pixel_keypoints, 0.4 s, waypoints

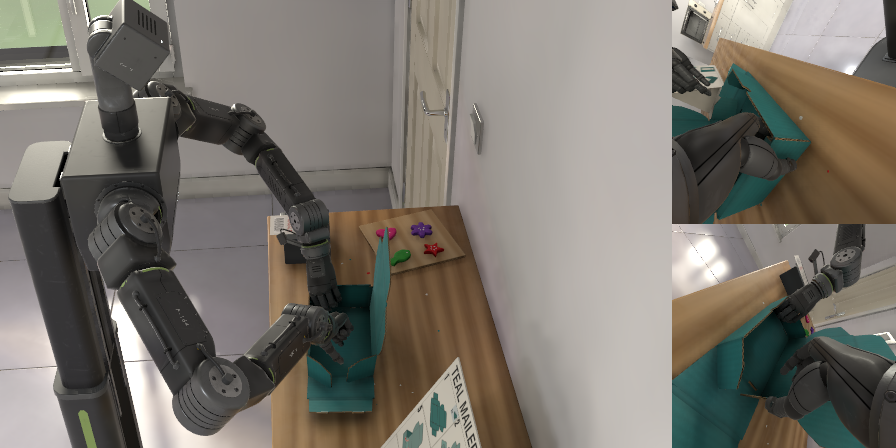R 7 252 1824, 43 72 54, 2 -61 79, 21, tips 13 16 104, 13 63 106, 6 37 62, -8 34 56, -17 33 50. L -24 171 2053, 28 63 72, 3 -76 65, 6, tips 13 -34 105, 18 -52 105, 4 -53 104, -10 -50 101, -23 -50 92. Base. Camera 1397, -2 -80 -60

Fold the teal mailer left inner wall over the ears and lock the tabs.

R491653514516724513516698515t500500500i500501500m500500500r500500500l500500500 L472565500489607499488617501t501489496i500507498m500500500r500502500l500500500 B500500500
